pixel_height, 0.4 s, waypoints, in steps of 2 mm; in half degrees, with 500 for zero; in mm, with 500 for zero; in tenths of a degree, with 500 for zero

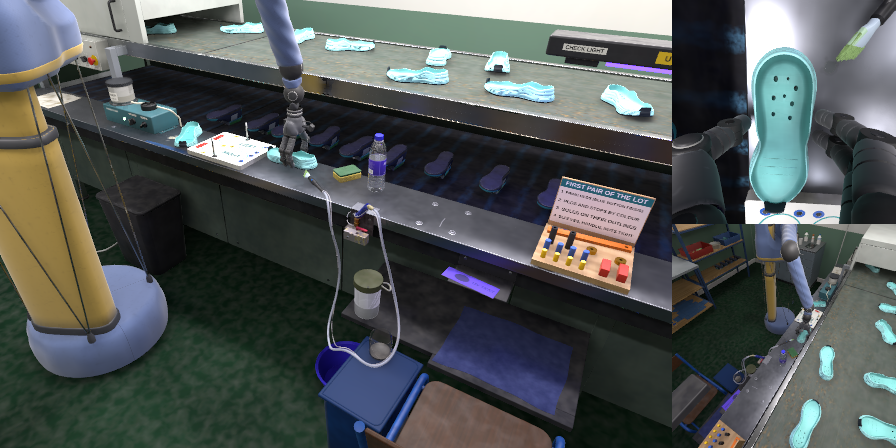R -155 785 1679, -1 100 0, -51 0 -86, 83, tips 0 -56 177, 15 50 178, -15 51 179. Base. Camera 1562, 0 55 83, 100 -1 0

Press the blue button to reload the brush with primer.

R295152398500500500497t500504499i500501500m500500500 B500500500
